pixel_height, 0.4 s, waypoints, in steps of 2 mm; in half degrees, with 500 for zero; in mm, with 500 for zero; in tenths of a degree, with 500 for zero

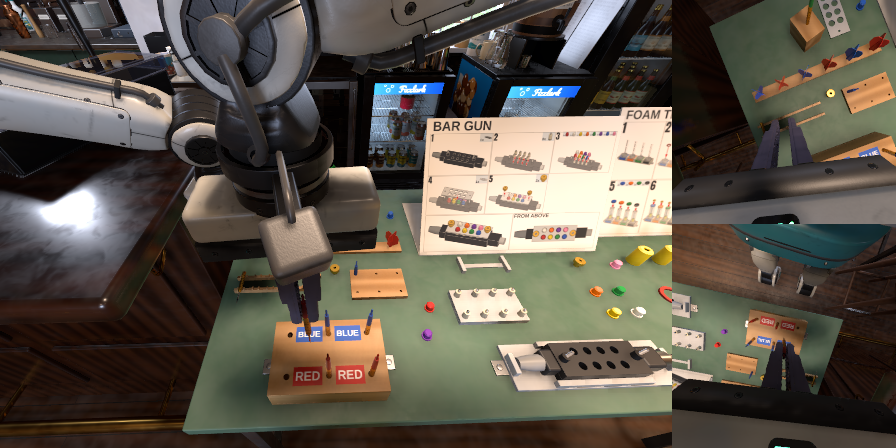R -35 279 156, 1 100 0, -100 1 -10, 6. L -132 378 338, 3 97 24, 98 2 -21, 17. Base. Camera 1351, 0 69 72, 100 0 0

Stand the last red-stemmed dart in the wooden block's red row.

R272339515500515501494 L248255473445479518500 B500500500
